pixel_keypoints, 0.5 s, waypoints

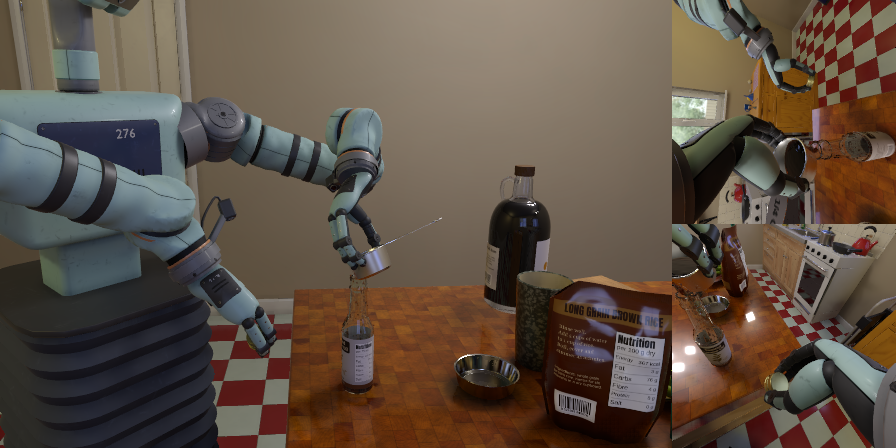R -102 145 650, 19 70 68, 65 43 -63, 21, tips 14 21 104, 19 55 105, 4 55 105. L 42 43 701, 42 91 -3, 53 -22 82, 49, tips 13 -8 105, 18 -69 105, 4 -70 105. Camera 429, 0 -97 -25

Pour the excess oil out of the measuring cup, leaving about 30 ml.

R390578500416656493427673507t501522493i499487496m500492497 L492430502537536492519552510t501482498i499512499m500507499
